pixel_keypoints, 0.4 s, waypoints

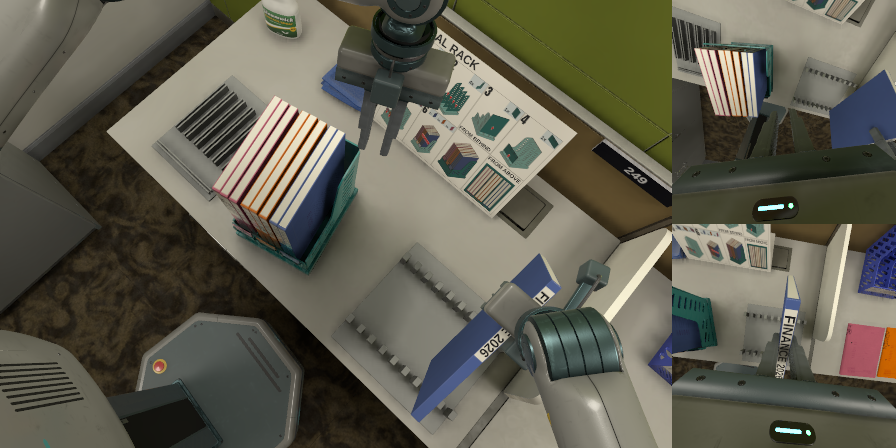R 266 143 687, 17 9 98, 73 66 -19, 18. L 57 -119 662, -8 45 89, 95 30 -7, 22. Camera 1139, 0 -27 -96

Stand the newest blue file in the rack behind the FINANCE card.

R707692294690631323703647327 L610203324602340341568331342
